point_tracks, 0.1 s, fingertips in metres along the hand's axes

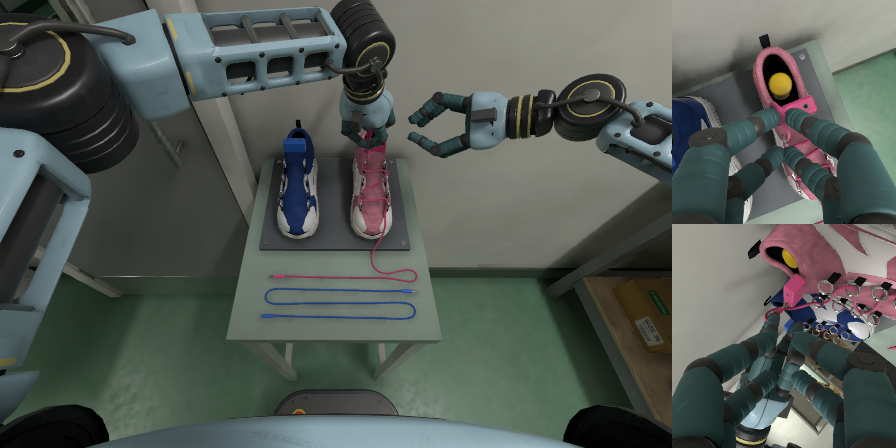R 148 -167 500, -81 -8 58, 0 99 13, 13, tips 19 -14 131, 19 14 131, -19 14 131, -19 -14 131. L 64 -175 555, 16 21 96, 93 31 -22, 2, tips 19 8 131, 19 -10 131, -19 -6 132, -19 5 132. Base. Head 0 55. Camera 1370, 0 -56 -83
0: (497.2, 119.3, 0.430)
1: (419.8, 118.7, 0.497)
2: (419.0, 137.9, 0.502)
3 thumb: (0.019, -0.014, 0.131)
4 index: (0.019, 0.014, 0.131)
5 middle: (-0.019, 0.014, 0.131)
6 ring: (-0.019, -0.014, 0.131)
10: (363.9, 93.6, 0.439)
11: (372.9, 135.1, 0.553)
12: (362.3, 132.4, 0.557)
13 thumb: (0.019, 0.008, 0.131)
14 index: (0.019, -0.010, 0.131)
15 middle: (-0.019, -0.006, 0.132)
16 ring: (-0.019, 0.005, 0.132)
base: (0.000, 0.000, 0.000)
head: (0.001, 0.959)

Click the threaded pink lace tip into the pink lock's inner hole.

0: (497.3, 119.3, 0.430)
1: (419.8, 118.9, 0.497)
2: (419.0, 137.7, 0.502)
10: (364.2, 93.7, 0.439)
11: (372.7, 135.0, 0.553)
12: (362.9, 132.6, 0.557)
13 thumb: (0.019, 0.002, 0.129)
14 index: (0.019, 0.002, 0.126)
15 middle: (-0.019, 0.007, 0.126)
16 ring: (-0.019, -0.008, 0.126)
